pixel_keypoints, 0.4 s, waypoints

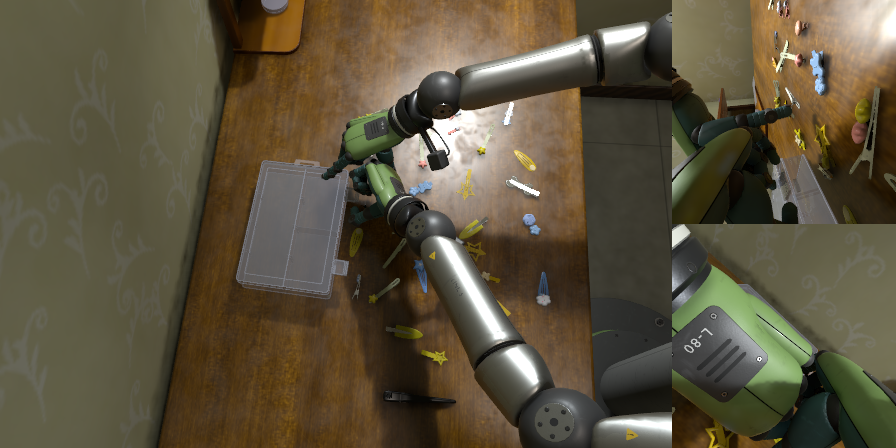R 43 -92 1075, -9 44 90, -99 8 -14, 74, tips 15 -13 123, 15 108 122, 6 43 74, -10 40 66, -22 39 60. L 30 -50 1060, -70 13 70, -16 93 -34, 29, tips 15 -17 107, 16 -77 107, 6 -43 71, -10 -42 62, -21 -39 56. Camera 1777, -7 -36 -93

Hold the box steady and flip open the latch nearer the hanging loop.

R531373513547424510505430516t500501500i500496501m500500500r500500500l500499500 L570440501516478501520437502t500500500i500500500m500500503r500500503l501500503
